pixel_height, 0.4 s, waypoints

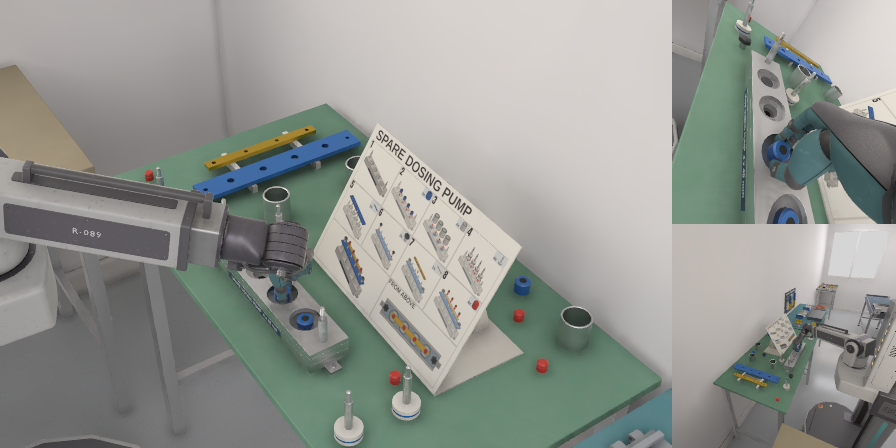R -108 1170 1265, -1 100 1, 0 -1 100, 23, tips 15 27 122, 24 66 123, 6 64 123, -8 29 64, -17 31 57. Base. Camera 1220, -1 63 78, 100 1 0

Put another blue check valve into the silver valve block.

R282287058499500499504t500497500i500503500m500503500r500499500l500500500 B500500500
